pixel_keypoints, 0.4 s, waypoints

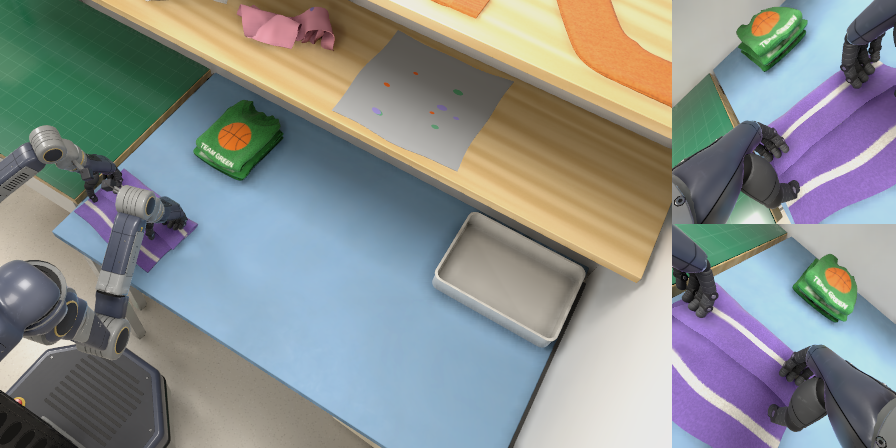R -453 12 1587, -26 64 72, 45 -58 68, 43, tips 15 18 124, 21 76 125, 4 76 126, -13 76 122, -28 78 109. L -610 -81 1632, -15 70 70, -65 46 -61, 43, tips 15 -18 124, 21 -75 125, 4 -75 125, -13 -76 121, -28 -78 110. Base. Camera 2224, 6 -51 -86

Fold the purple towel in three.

R319465491310522493324504490t500500500i500499500m500499500r500500500l500500500 L259406493253466493274451493t500500500i500500500r500500500l500500500 B500500500
